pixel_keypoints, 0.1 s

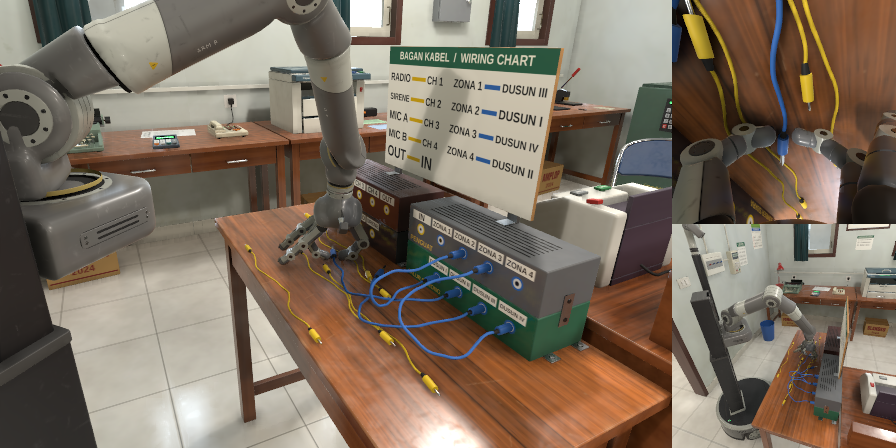R -6 84 1109, -8 87 49, -99 -3 -10, 19, tips 0 -22 158, 30 123 158, 0 20 160, -30 124 157. Base. Camera 494, 0 -93 -37

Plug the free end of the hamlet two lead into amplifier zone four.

R501486500503549500491550501t500504500i500501499m500495500r500500500 B500500500
